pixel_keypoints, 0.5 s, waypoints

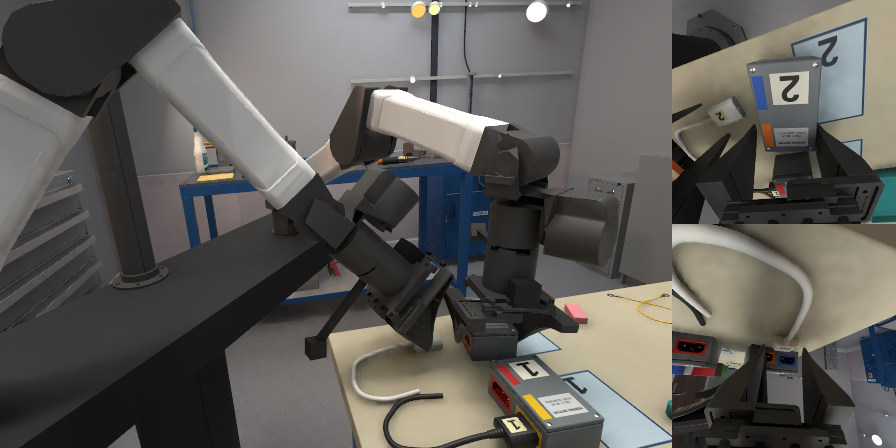R 112 157 528, 69 57 45, -37 -26 89, 50. L 208 154 515, -1 97 23, 100 1 0, 75. Camera 336, -5 -96 -29

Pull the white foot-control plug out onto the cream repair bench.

R502518432580603435553571443 L657448482682579482612577483
